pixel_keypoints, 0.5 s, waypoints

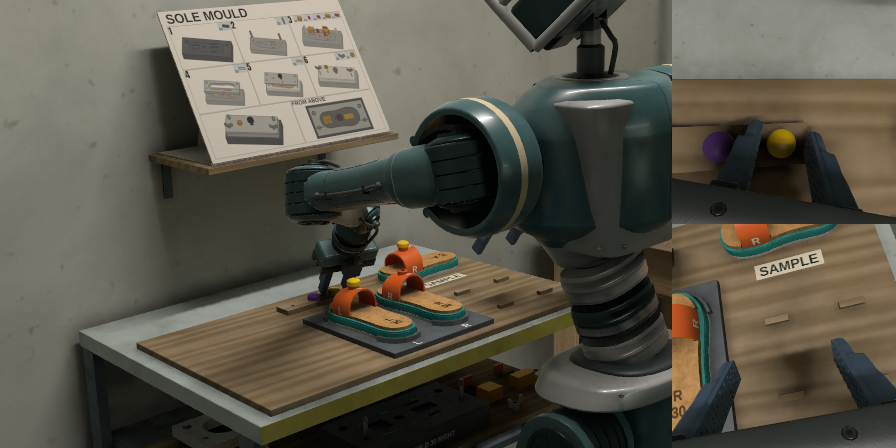R 294 32 1980, -32 70 63, 78 -18 60, 80. L -3 118 2063, -21 66 72, 90 -15 40, 37. Base. Camera 661, -4 -97 -25

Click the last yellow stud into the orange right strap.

R686455500 L511529500506588498489592502
